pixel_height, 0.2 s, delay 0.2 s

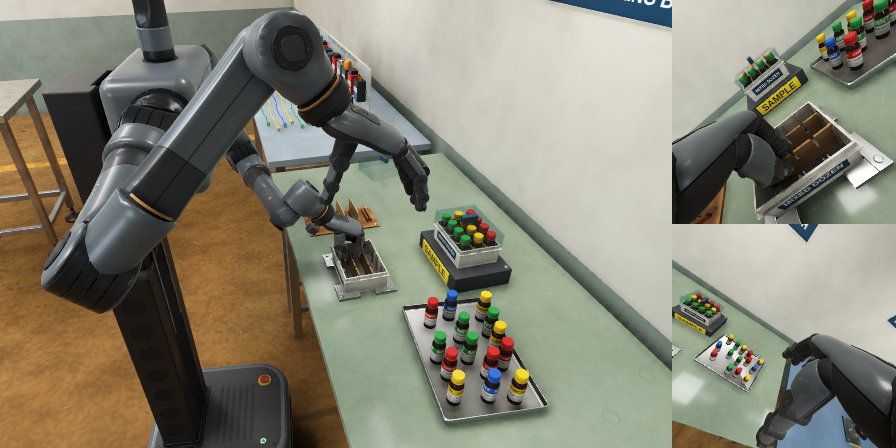R 44 307 534, 0 100 0, 99 0 11, 96, tips 17 -13 122, 29 106 123, 6 107 125, -18 107 121. L 34 747 962, 7 100 -2, -98 6 -20, 0, tips 17 -38 123, 24 -54 125, 6 -53 125, -14 -43 56. Base. Camera 797, 0 56 83, 100 1 0

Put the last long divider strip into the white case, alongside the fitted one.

R370192490 L350256049500500500504t500503500i500497500m500497500r500500500
